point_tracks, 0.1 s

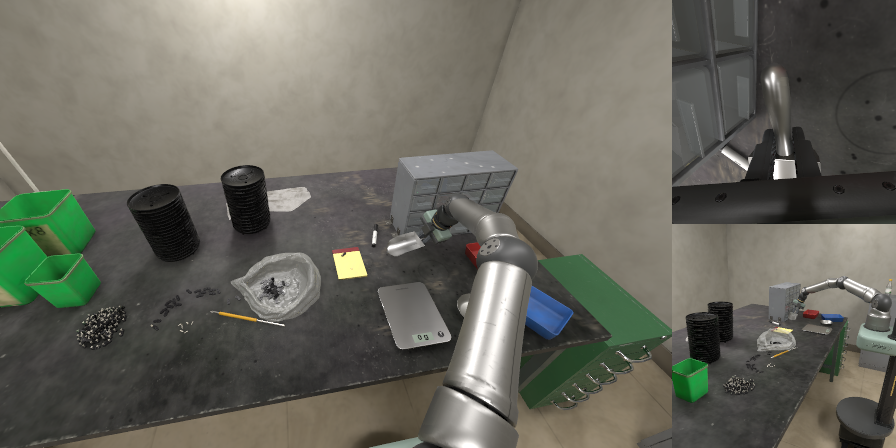R 324 59 1051, -25 51 82, 35 84 -42, 17. Base. Camera 790, 0 -77 -64
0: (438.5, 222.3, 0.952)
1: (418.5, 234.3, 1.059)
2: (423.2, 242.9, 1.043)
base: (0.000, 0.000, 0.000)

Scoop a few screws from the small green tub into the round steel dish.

0: (431.8, 216.4, 0.917)
1: (413.4, 232.1, 1.019)
2: (416.0, 236.7, 1.011)
